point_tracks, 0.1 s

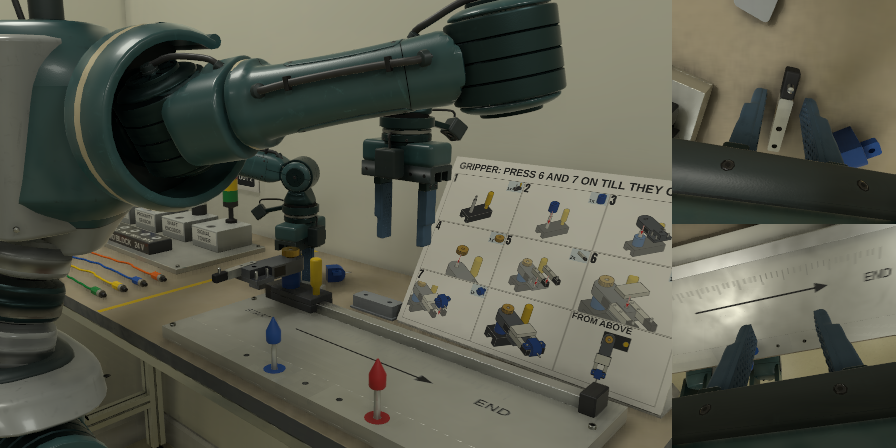R 89 11 839, -1 97 23, 73 16 -66, 55. L -66 110 1226, 0 97 24, 49 -21 85, 32. Base. Camera 388, 0 -97 -23
0: (405.4, 140.2, 0.811)
1: (380.5, 226.8, 0.864)
2: (425.8, 236.3, 0.814)
10: (299.9, 219.7, 1.197)
11: (307.7, 276.2, 1.248)
12: (293.2, 284.1, 1.204)
base: (0.000, 0.000, 0.000)

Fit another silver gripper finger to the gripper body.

0: (405.2, 140.0, 0.811)
1: (380.4, 226.7, 0.863)
2: (425.7, 236.2, 0.814)
10: (299.9, 219.6, 1.197)
11: (303.4, 278.5, 1.235)
12: (297.7, 281.5, 1.217)
